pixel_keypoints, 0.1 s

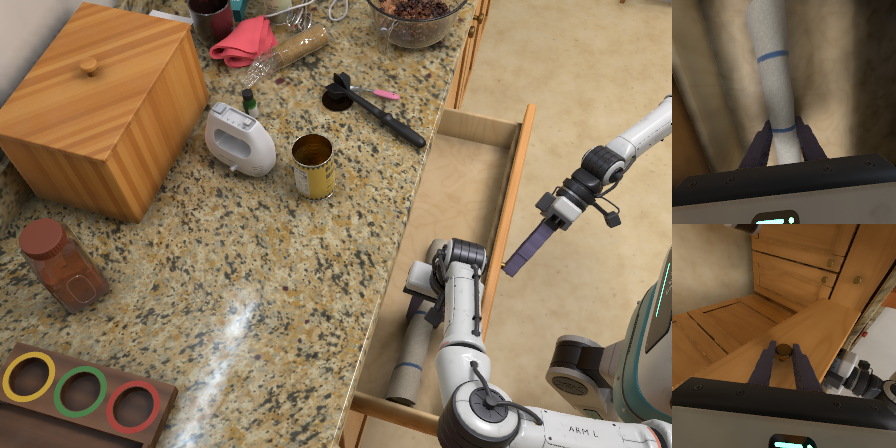R 342 86 1294, -63 76 17, -22 4 -98, 30. L 170 179 1282, -13 47 87, -94 -33 4, 41. Base. Camera 1946, -4 -53 -85

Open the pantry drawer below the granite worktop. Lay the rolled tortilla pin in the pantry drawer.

R714495500672562497673566503 L602601500568627500604646500 B500500500
